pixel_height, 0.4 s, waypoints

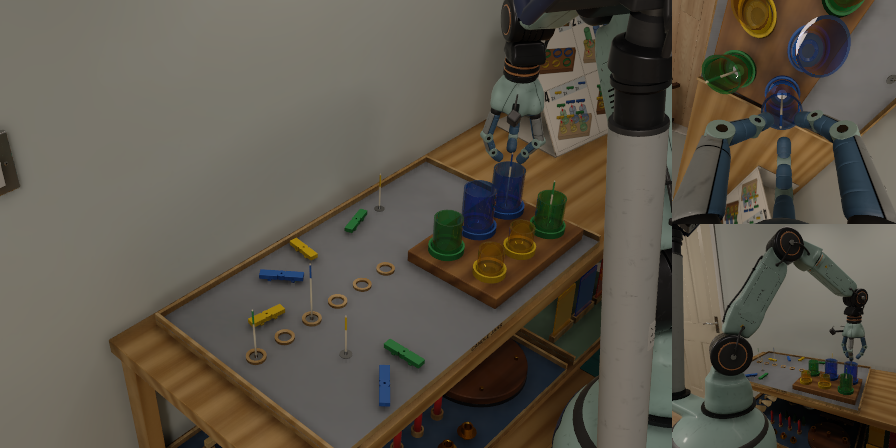R 309 791 1331, 0 100 1, -71 0 70, 28, tips 0 -22 146, 19 11 147, -19 11 147. Base. Camera 948, 0 58 81, 100 1 0

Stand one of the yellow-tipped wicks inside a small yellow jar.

R480126203500500500499t500499500i500500500m500500500 B500499500
